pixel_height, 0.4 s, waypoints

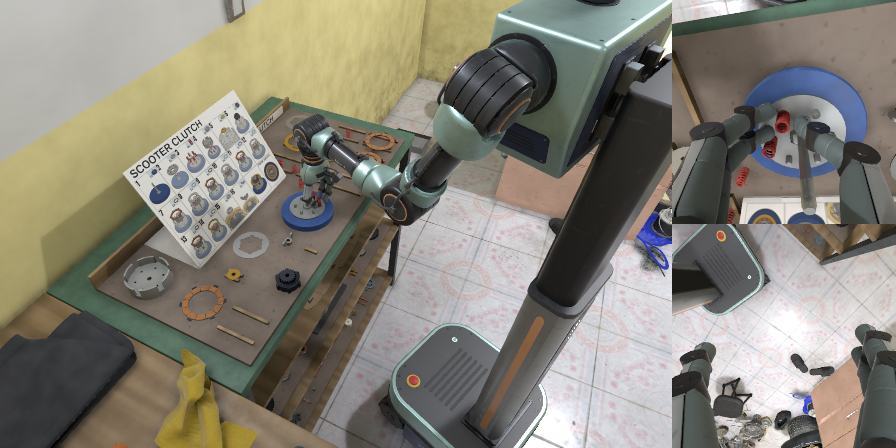R 445 782 1120, 0 100 0, -23 0 97, 126, tips 0 -75 146, 12 74 147, -12 74 147. L -59 876 963, 3 100 5, -60 6 -80, 17, tips 0 18 146, 12 -16 147, -12 -16 147. Base. Camera 940, -1 71 70, 100 1 0

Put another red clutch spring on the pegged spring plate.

R485130148500500500500t500502500i500498500m500498500 L319194084500500500501t500501500i500500500m500500500 B500500500
